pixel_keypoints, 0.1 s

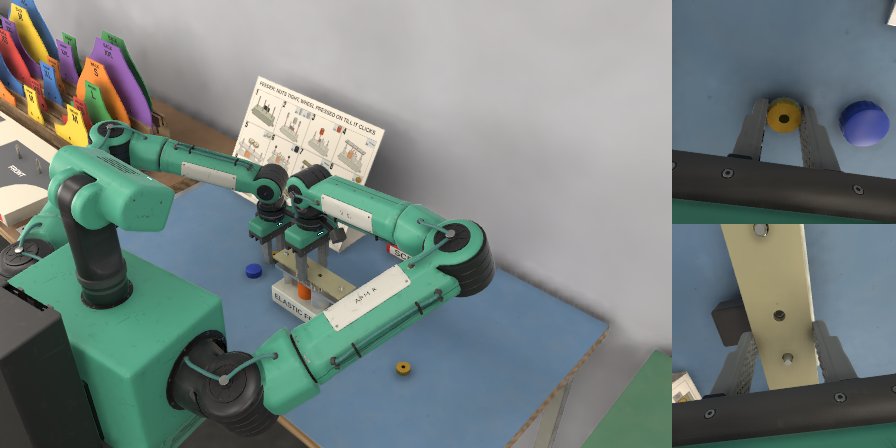R -49 94 1463, 0 81 59, -69 43 -59, 49. L -150 75 1683, -1 80 60, -69 43 -59, 28. Base. Camera 1924, 0 -81 -59

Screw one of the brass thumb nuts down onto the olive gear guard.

R475500502486557501465578504 L436485500435547505441542495 B500500500
